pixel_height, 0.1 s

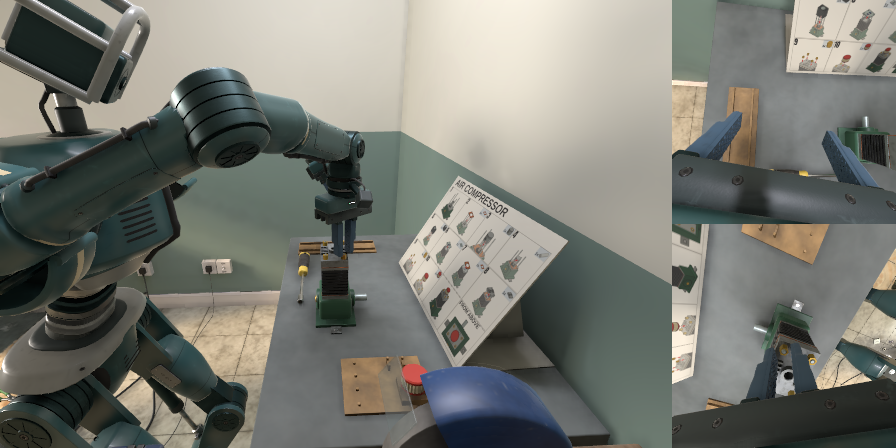R 13 315 636, -1 100 0, -80 -1 -60, 18. L 11 284 909, 50 87 -6, -13 0 -99, 98. Base. Camera 497, 0 38 93, 100 1 0

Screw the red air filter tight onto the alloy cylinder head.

R345244193500488500540 L340194212
